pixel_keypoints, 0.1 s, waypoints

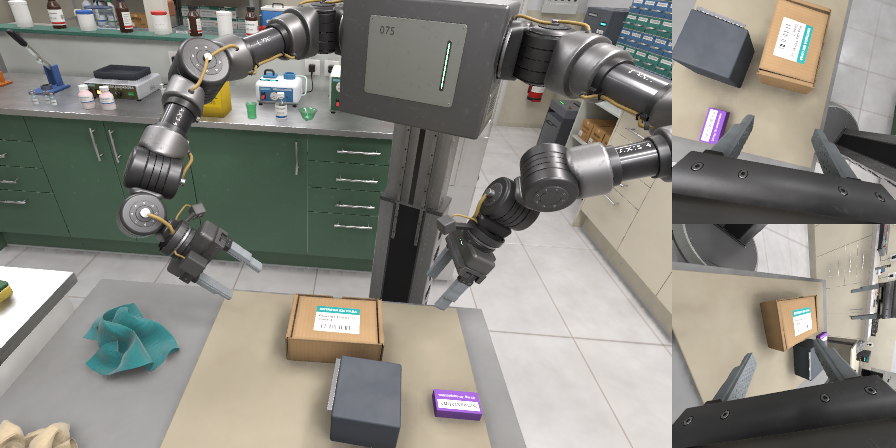R -182 106 758, 71 57 41, 70 -63 -35, 80. L 198 122 770, -46 75 48, 3 -53 85, 80. Camera 682, 4 -83 -55

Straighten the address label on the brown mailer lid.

done
